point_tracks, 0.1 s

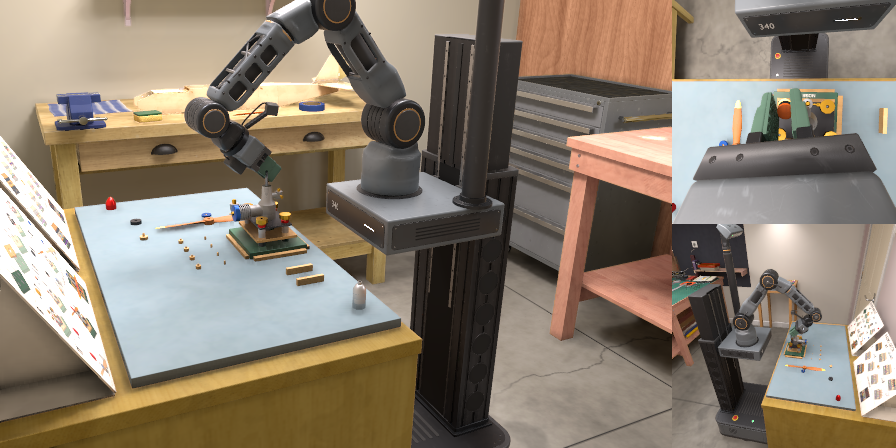R -144 -115 1396, 58 50 64, 58 30 -76, 18. Base. Camera 550, 2 -94 -34
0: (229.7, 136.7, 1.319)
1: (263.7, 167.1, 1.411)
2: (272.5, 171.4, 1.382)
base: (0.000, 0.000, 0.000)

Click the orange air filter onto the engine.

0: (238.2, 141.1, 1.307)
1: (274.3, 172.2, 1.392)
2: (279.2, 174.5, 1.377)
base: (0.000, 0.000, -0.002)
